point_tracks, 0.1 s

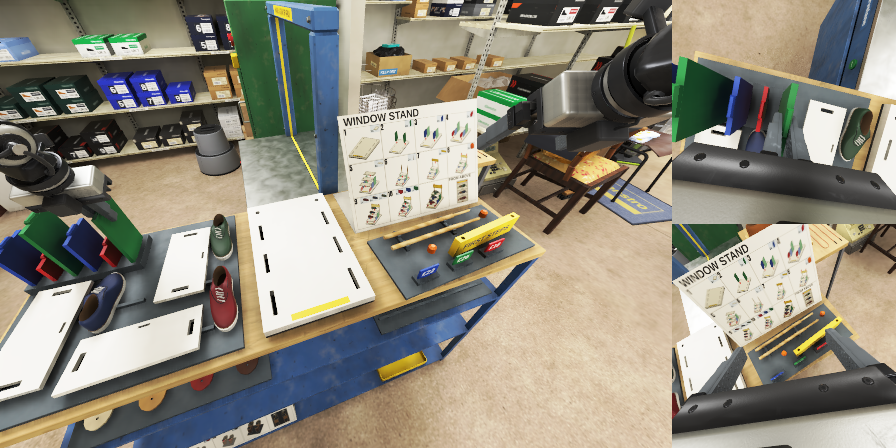R 282 -124 357, 0 5 100, 100 0 0, 110. L -483 -17 503, -12 46 88, 94 -23 24, 7. Base. Camera 1339, 0 -72 -69
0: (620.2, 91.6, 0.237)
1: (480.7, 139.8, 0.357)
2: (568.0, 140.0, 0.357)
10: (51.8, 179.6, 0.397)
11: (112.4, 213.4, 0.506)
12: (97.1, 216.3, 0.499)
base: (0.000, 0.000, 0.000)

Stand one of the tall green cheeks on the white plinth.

0: (619.2, 91.6, 0.237)
1: (480.3, 139.8, 0.357)
2: (567.4, 140.0, 0.357)
10: (44.9, 172.1, 0.388)
11: (106.4, 208.4, 0.496)
12: (94.7, 210.6, 0.491)
